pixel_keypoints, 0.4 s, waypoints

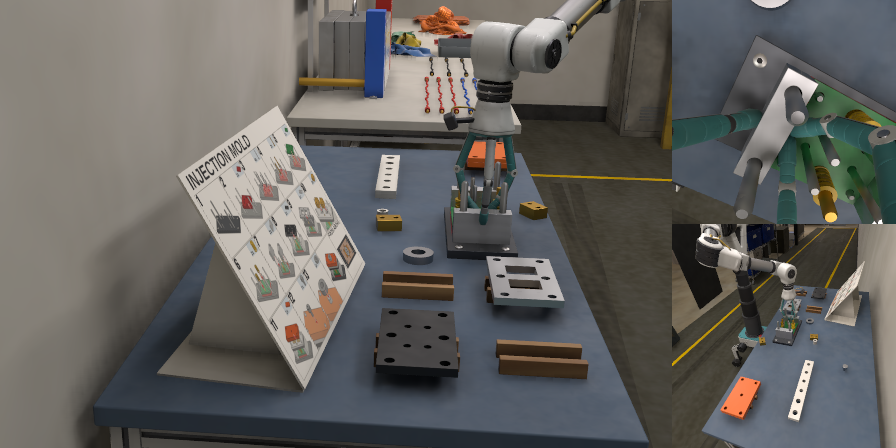R 259 -18 1482, -3 94 33, 13 -32 94, 17, tips 0 -27 199, 8 6 197, -4 6 197. Base. Camera 532, 1 -94 -33

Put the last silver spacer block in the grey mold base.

R651384500645489498644478502t500497500i503502500m497502500 B500500500
